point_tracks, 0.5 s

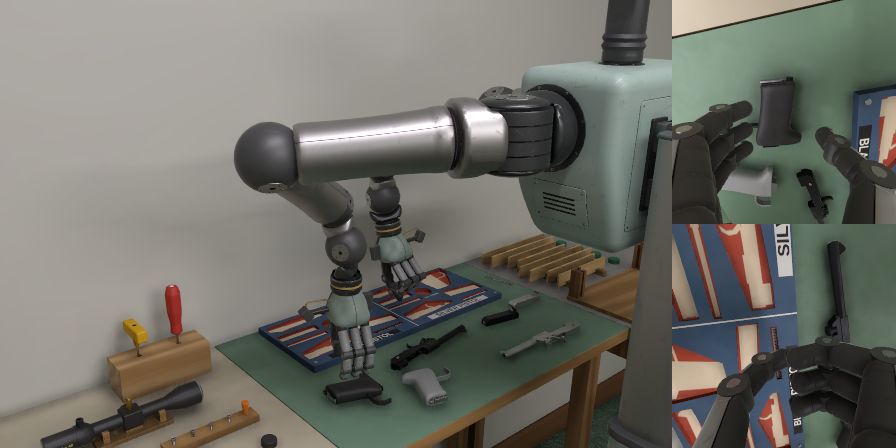R 146 162 1549, 18 96 23, 59 8 -80, 0, tips 0 -2 144, 23 11 109, 0 13 110, -23 11 108. L 20 261 1295, 1 95 32, -39 -30 87, 63, tips 0 41 145, 23 -39 146, 0 -39 146, -23 -39 146. Base. Camera 739, 0 -95 -32
0: (390.0, 243.7, 1.522)
1: (395.4, 292.3, 1.557)
2: (401.2, 293.8, 1.541)
3: (0.000, -0.002, 0.144)
4: (0.023, 0.011, 0.109)
5: (0.000, 0.013, 0.110)
6: (-0.023, 0.011, 0.108)
10: (345.3, 301.5, 1.256)
11: (337.1, 348.0, 1.331)
12: (354.2, 368.2, 1.259)
13: (0.000, 0.041, 0.145)
14: (0.023, -0.039, 0.146)
15: (0.000, -0.039, 0.146)
16: (-0.023, -0.039, 0.146)
base: (0.000, 0.000, 0.000)

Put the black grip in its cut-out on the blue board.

0: (390.0, 243.7, 1.522)
1: (395.5, 292.3, 1.557)
2: (401.2, 293.8, 1.541)
3: (0.000, -0.001, 0.145)
4: (0.023, 0.012, 0.109)
5: (0.000, 0.012, 0.108)
10: (343.6, 314.1, 1.257)
11: (335.6, 359.8, 1.332)
12: (352.5, 380.7, 1.260)
14: (0.023, -0.038, 0.147)
15: (0.000, -0.038, 0.147)
16: (-0.023, -0.038, 0.147)
